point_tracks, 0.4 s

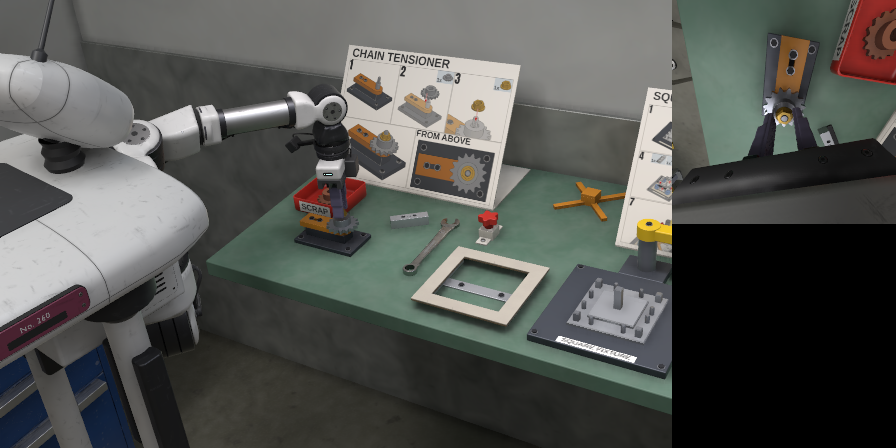R 8 -33 1844, 11 85 52, 20 -53 82, 25. Base. Camera 1000, -12 -85 -51
0: (332.1, 153.1, 1.782)
1: (336.8, 212.5, 1.826)
2: (341.3, 200.8, 1.863)
base: (0.000, 0.000, 0.000)

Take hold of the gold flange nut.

0: (332.1, 153.1, 1.782)
1: (337.9, 209.6, 1.835)
2: (340.3, 203.7, 1.853)
